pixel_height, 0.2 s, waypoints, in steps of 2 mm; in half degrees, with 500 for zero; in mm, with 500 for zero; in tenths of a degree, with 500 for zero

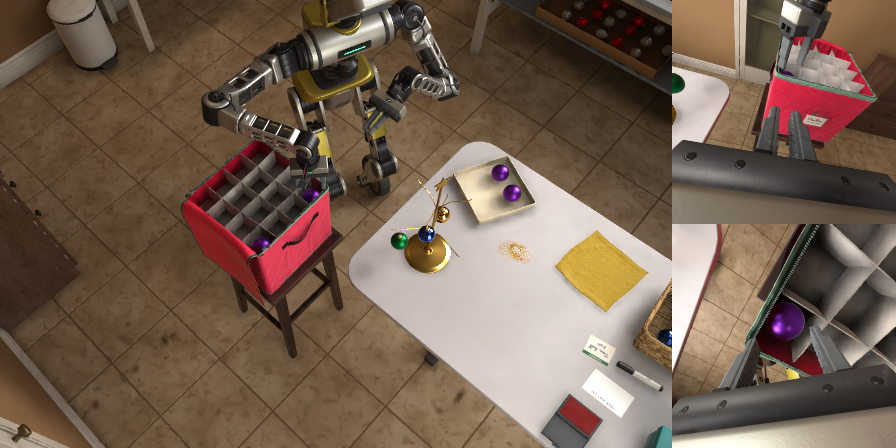R -123 1609 1048, 0 100 0, -100 0 -8, 63. L 58 1557 1221, -64 37 -67, -73 -5 68, 13. Base. Camera 2569, -3 87 49, 100 3 0

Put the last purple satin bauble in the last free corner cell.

R310178497500500500500 L395136493519470498513
